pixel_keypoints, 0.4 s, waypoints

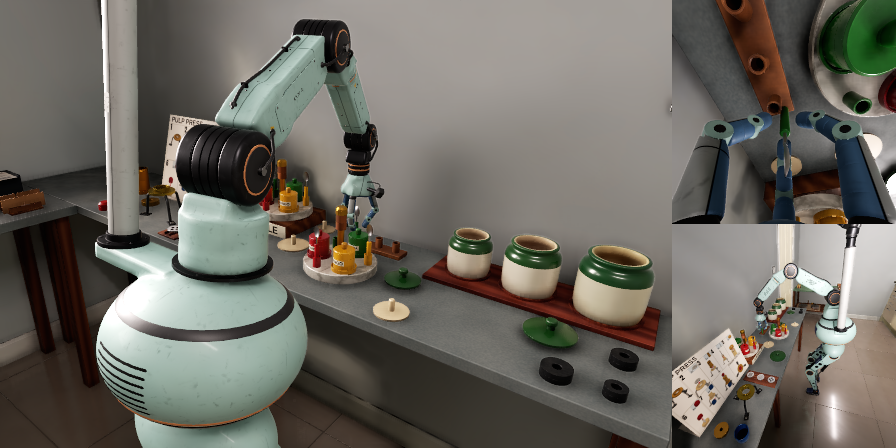R 59 -2 1383, -3 93 36, -99 2 -14, 32, tips 0 -24 147, 21 12 147, -21 12 147. Base. Camera 1322, 2 -93 -36

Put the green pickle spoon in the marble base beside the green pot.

R521439500526498500512498501t500506500i495498500m505497500 B500500500
